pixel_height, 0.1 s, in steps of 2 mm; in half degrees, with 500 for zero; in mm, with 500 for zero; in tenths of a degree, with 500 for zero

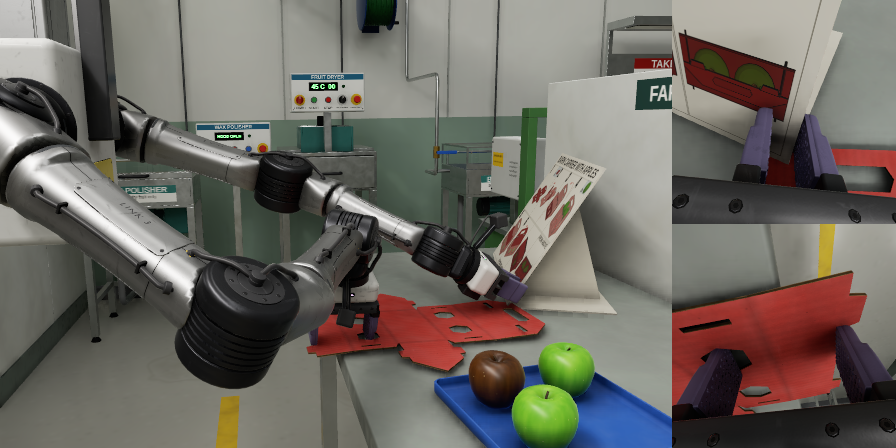R 3 341 895, -9 96 26, -98 -4 -19, 81. L 326 319 1047, 86 47 20, 13 19 -97, 22. Base. Camera 1209, 0 18 98, 100 2 0

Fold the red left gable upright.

R339333432499501502499 L512288445500500500499 B500500500
